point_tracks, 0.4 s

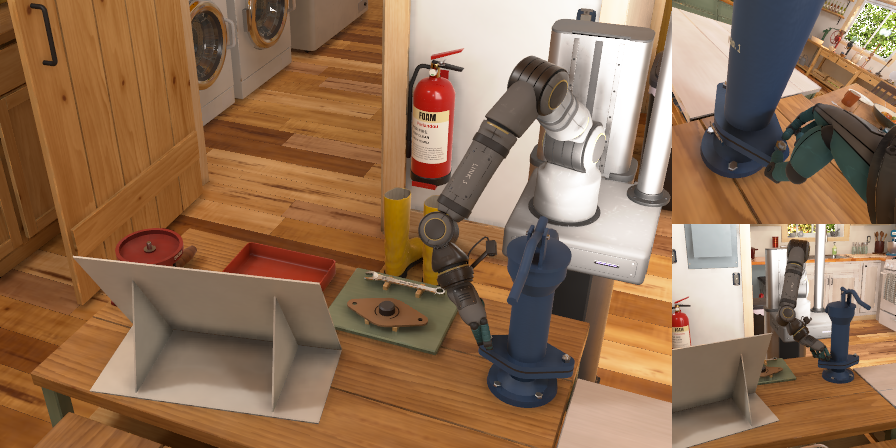R 268 210 1468, 40 81 43, -1 47 -88, 12, tips 15 21 90, 15 53 91, 5 37 53. Base. Camera 1035, -2 -85 -53
0: (465.0, 289.1, 1.416)
1: (486.1, 336.9, 1.482)
2: (488.9, 347.7, 1.454)
3: (0.015, 0.021, 0.090)
4: (0.015, 0.053, 0.091)
5: (0.005, 0.037, 0.053)
base: (0.000, 0.000, 0.000)

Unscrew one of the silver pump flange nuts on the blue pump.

0: (467.7, 277.6, 1.459)
1: (493.6, 338.5, 1.477)
2: (480.9, 344.8, 1.464)
3: (0.015, 0.024, 0.090)
4: (0.015, 0.053, 0.092)
5: (0.005, 0.036, 0.059)
